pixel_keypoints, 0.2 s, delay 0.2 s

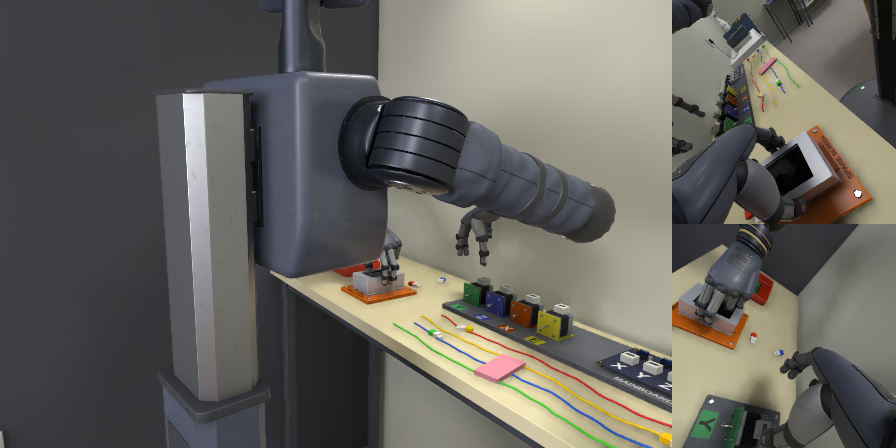R 322 73 1248, 0 98 20, -26 -19 95, 75, tips 14 1 125, 24 92 126, 7 91 126, -10 40 66, -21 39 60. L 106 130 1333, 0 98 20, -50 -17 85, 62, tips 15 -8 125, 24 -85 125, 6 -85 125, -10 -43 56, -22 -41 51. Base. Camera 440, 0 -98 -20

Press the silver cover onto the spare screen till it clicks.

R637470500646553497624536503t500500500i500500500m500500500r500500499l500500500 L542518503534581498548593508t502464493i499519498m499519496r500500500l501501501 B500500500
